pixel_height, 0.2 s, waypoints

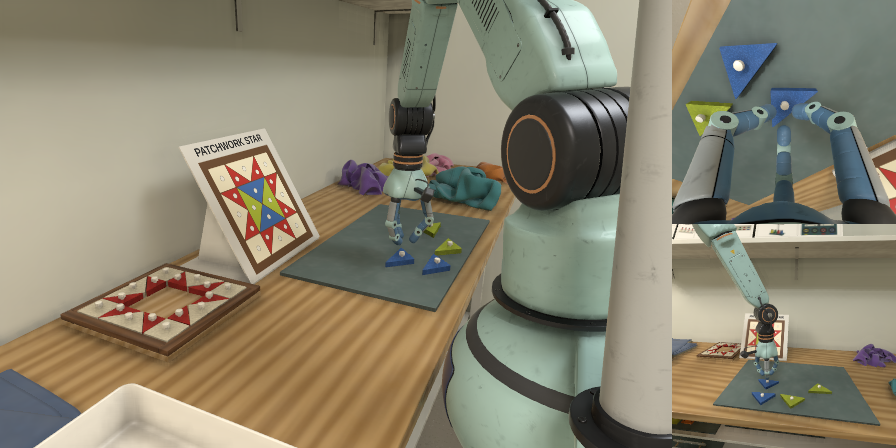R 149 350 940, 0 100 0, -98 0 21, 22, tips 0 -19 146, 17 10 147, -17 10 146. Base. Camera 419, 0 33 95, 100 -1 0

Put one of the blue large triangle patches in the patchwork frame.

R403237065500500500501t500500500i500500500m499500500
